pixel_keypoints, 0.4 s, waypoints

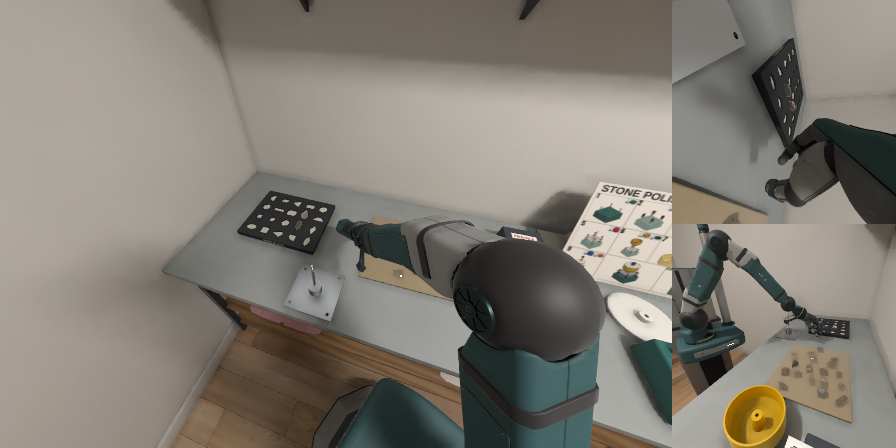R 64 30 780, 36 13 92, -82 -43 38, 14, tips 15 26 124, 16 67 126, 6 43 72. Base. Head 41 48. Camera 1430, 0 -67 -74

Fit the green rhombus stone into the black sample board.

R549521456561533452556527452t500500500i500500500m500500502 E500500
